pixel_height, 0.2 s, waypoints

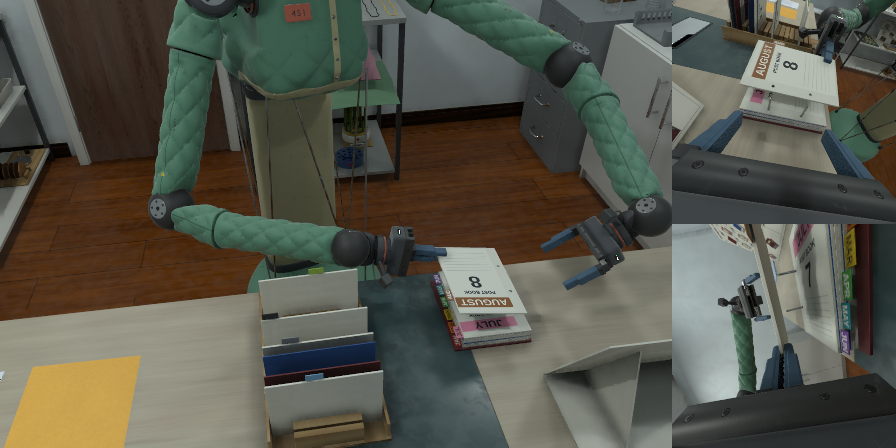R 209 900 1026, 99 15 3, -15 99 -2, 3. L 454 885 964, -84 54 -10, -12 0 99, 110. Base. Camera 1012, -2 62 79, 100 3 0

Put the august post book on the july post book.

R448256102499500500497 L557264127 B499500500
